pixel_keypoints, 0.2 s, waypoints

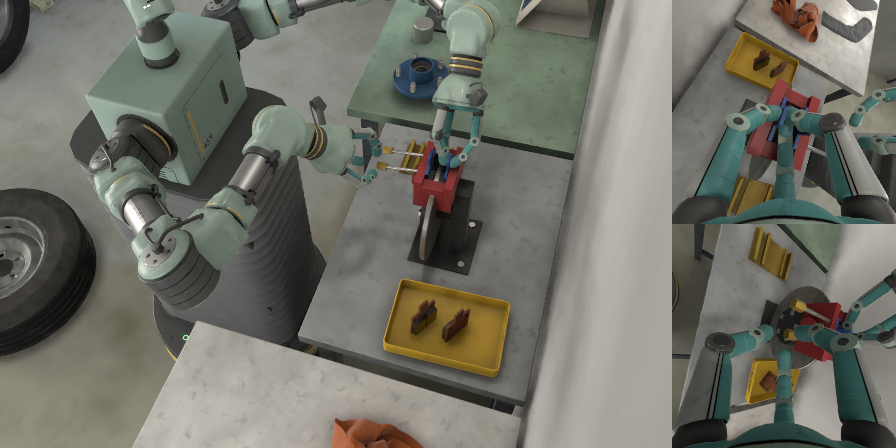R 59 -116 1262, 64 14 76, 75 13 -65, 29, tips 0 -23 146, 19 12 146, -19 11 146. L 204 -120 1233, -16 97 18, -75 0 -66, 0, tips 0 8 145, 9 -6 146, -5 -1 145. Base. Camera 1217, -7 -57 -82

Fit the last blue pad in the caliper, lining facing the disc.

R491385502523406501542407504t500500500i500500500m501500500 L623304501606402502613403502t500502500i501500500m498500500 B500500500
